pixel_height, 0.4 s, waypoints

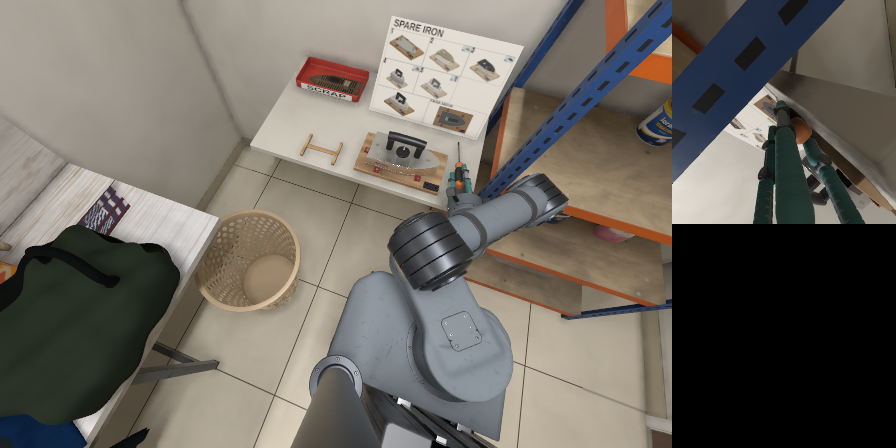R 426 803 537, 18 23 95, -5 97 -23, 38. Base. Camera 828, 0 92 40, 100 0 0

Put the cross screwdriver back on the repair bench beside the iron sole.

R459173025498500500515 B501500500
